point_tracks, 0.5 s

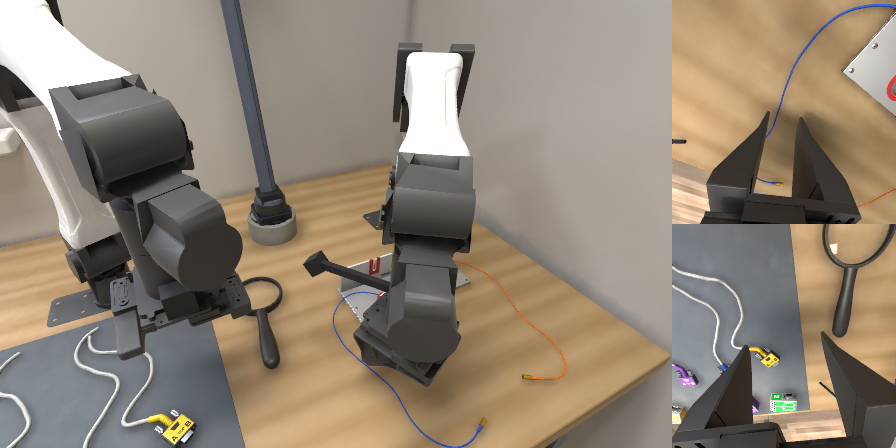R -188 108 462, -1 82 58, 88 -27 39, 75. L 51 168 494, -1 83 56, 65 -42 63, 30. Camera 453, 0 -83 -56
0: (159.9, 232.7, 0.392)
1: (144.5, 323.8, 0.443)
2: (223.3, 296.2, 0.480)
10: (379.9, 282.6, 0.427)
11: (383.5, 337.0, 0.510)
12: (361.6, 360.8, 0.478)

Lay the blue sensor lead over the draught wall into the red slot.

0: (159.9, 232.7, 0.392)
1: (144.5, 323.7, 0.443)
2: (223.3, 296.2, 0.480)
10: (376.2, 300.3, 0.439)
11: (380.2, 351.0, 0.521)
12: (358.7, 375.1, 0.490)
